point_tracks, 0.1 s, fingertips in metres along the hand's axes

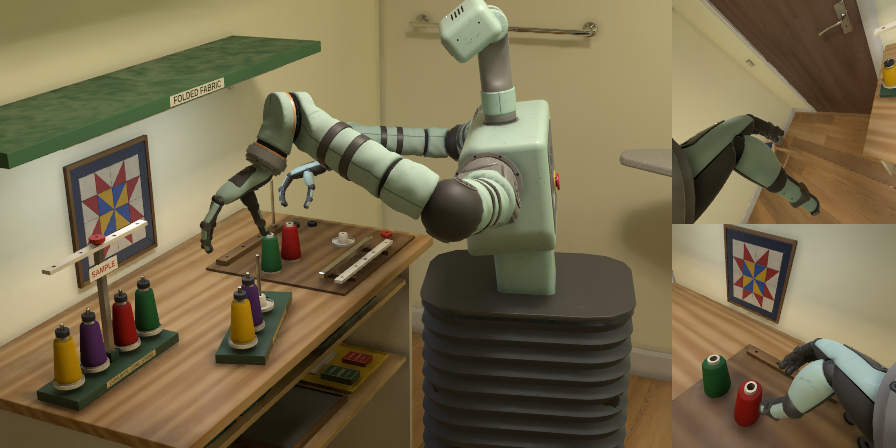R -99 -52 2492, -17 98 -13, -92 -11 38, 47, tips 13 10 105, 18 69 105, 4 69 105. L -154 20 1567, 3 94 34, 84 -21 50, 81, tips 13 10 103, 18 -89 104, 3 -90 105. Base. Camera 948, -3 -94 -34
0: (303.1, 154.3, 2.508)
1: (306.8, 203.1, 2.479)
2: (282.1, 200.3, 2.505)
3 thumb: (0.013, 0.010, 0.105)
4 index: (0.018, 0.069, 0.105)
5 middle: (0.004, 0.069, 0.105)
10: (229.8, 161.2, 1.525)
11: (263.4, 229.1, 1.592)
12: (205.3, 243.2, 1.541)
13 thumb: (0.013, 0.010, 0.103)
14 index: (0.018, -0.089, 0.104)
15 middle: (0.003, -0.090, 0.105)
base: (0.000, 0.000, 0.000)

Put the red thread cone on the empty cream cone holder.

0: (301.7, 162.7, 2.505)
1: (305.4, 211.7, 2.476)
2: (280.6, 208.7, 2.502)
10: (229.8, 161.3, 1.525)
11: (263.3, 229.1, 1.592)
12: (205.3, 243.3, 1.541)
